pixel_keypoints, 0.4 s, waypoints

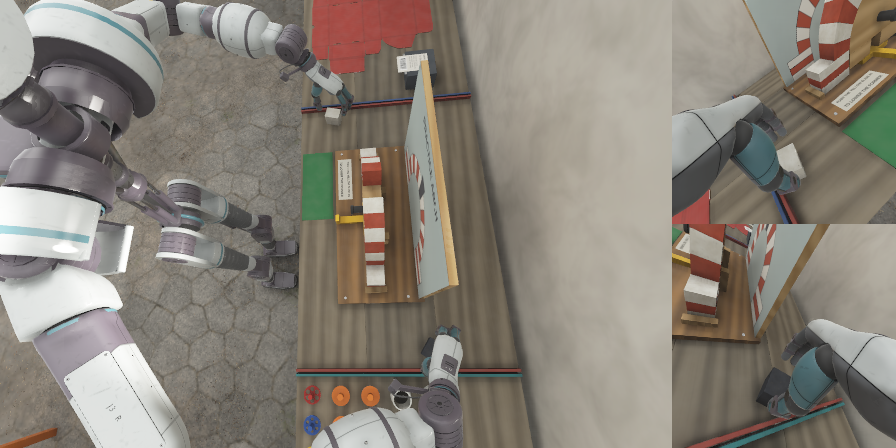R 268 342 827, 10 29 95, 52 -83 20, 74, tips 21 11 154, 29 105 155, 6 105 155. L -16 -429 1123, 8 40 91, -96 -22 18, 74, tips 22 -11 154, 30 -105 155, 5 -105 155. Base. Camera 1024, -11 -30 -95

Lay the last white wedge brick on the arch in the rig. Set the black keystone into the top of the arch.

R607693504589711502605661504t500500500i500500500m500500500 L491286500482323501508329499t500500500i500500500m500500500 B500500500
